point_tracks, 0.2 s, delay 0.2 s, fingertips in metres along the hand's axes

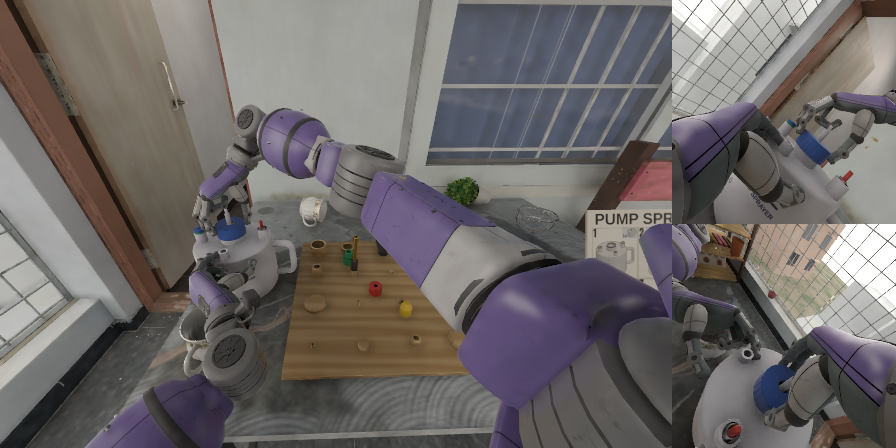R -243 0 523, 0 86 51, -84 28 -47, 58, tips 15 9 125, 24 82 126, 6 83 125, -10 40 65. L -217 76 481, 7 -39 92, 98 22 2, 41, tips 15 -8 125, 15 -86 125, 6 -44 75, -10 -40 66. Base. Head -48 31. Camera 443, 0 -86 -51
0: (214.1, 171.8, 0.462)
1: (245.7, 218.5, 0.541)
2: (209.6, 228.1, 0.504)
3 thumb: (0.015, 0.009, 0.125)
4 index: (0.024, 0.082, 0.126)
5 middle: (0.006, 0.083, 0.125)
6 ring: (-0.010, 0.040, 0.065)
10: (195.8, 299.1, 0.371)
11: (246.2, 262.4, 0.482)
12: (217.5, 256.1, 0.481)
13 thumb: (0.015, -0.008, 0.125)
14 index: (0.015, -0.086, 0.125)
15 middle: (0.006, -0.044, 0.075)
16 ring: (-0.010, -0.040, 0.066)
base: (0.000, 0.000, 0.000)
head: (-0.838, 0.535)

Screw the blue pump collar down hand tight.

0: (214.0, 171.9, 0.462)
1: (241.7, 223.3, 0.522)
2: (215.4, 223.0, 0.524)
3 thumb: (0.017, 0.032, 0.122)
4 index: (0.023, 0.071, 0.124)
5 middle: (0.006, 0.071, 0.123)
6 ring: (-0.010, 0.040, 0.060)
10: (196.4, 299.6, 0.372)
11: (246.3, 262.9, 0.483)
12: (218.4, 256.9, 0.482)
14 index: (0.014, -0.082, 0.125)
head: (-0.836, 0.535)
